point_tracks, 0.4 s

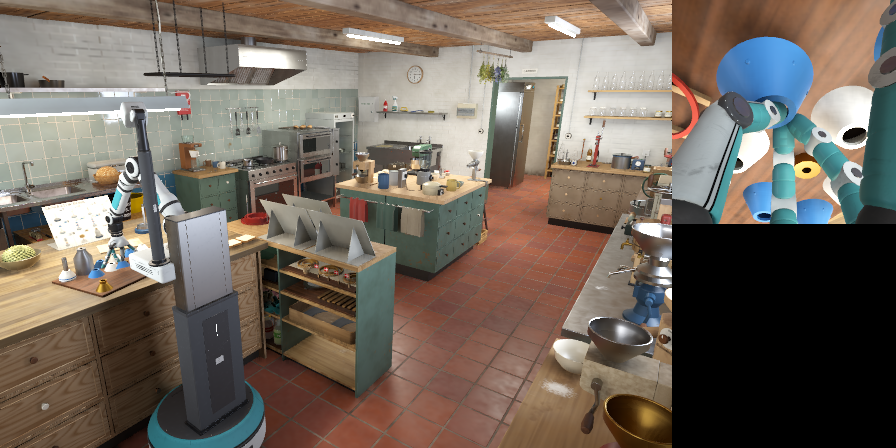R -1194 206 2402, 0 96 30, -66 -22 72, 5, tips 0 -10 145, 101 -33 139, 6 9 146, -7 8 146, -105 -34 136. Base. Camera 975, 0 -96 -30
0: (117.1, 239.6, 2.366)
1: (121.1, 260.6, 2.393)
2: (119.7, 259.3, 2.410)
3: (0.000, -0.010, 0.145)
4: (0.101, -0.033, 0.139)
5: (0.006, 0.009, 0.146)
6: (-0.007, 0.008, 0.146)
7: (-0.105, -0.034, 0.136)
base: (0.000, 0.000, 0.000)

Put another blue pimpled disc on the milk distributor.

0: (107.1, 228.7, 2.329)
1: (110.9, 249.8, 2.361)
2: (109.9, 248.7, 2.375)
3: (0.000, -0.005, 0.143)
4: (0.101, -0.033, 0.140)
5: (0.003, 0.004, 0.143)
6: (-0.003, 0.004, 0.143)
7: (-0.096, -0.031, 0.142)
